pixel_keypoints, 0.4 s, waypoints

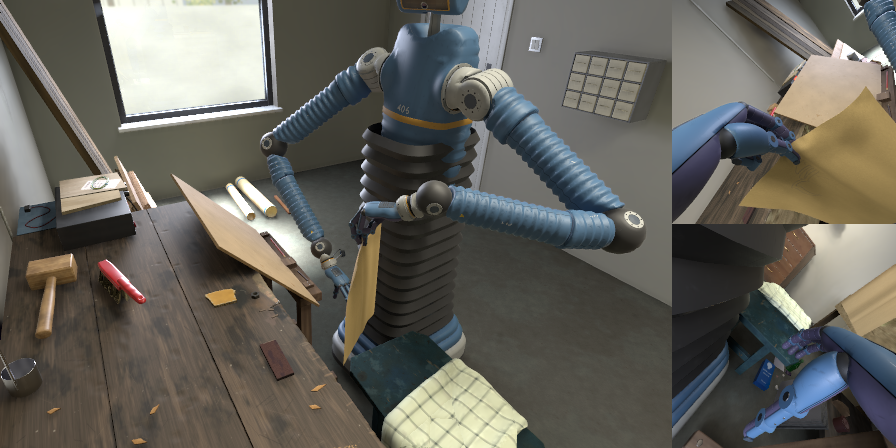R 33 312 1737, 11 94 32, 56 21 -80, 116, tips 15 -27 139, 23 111 142, 6 111 142, -11 112 137. L 74 43 1185, -38 75 55, 88 47 -3, 0, tips 14 -35 143, 24 -45 142, 7 -48 143, -9 -35 59. Camera 1569, 1 -88 -48

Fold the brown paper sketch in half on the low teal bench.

R504575500t500501500i500500500m500500499r500500500 L577508488557556496552548498t501491499i498504499m499505498r500501500
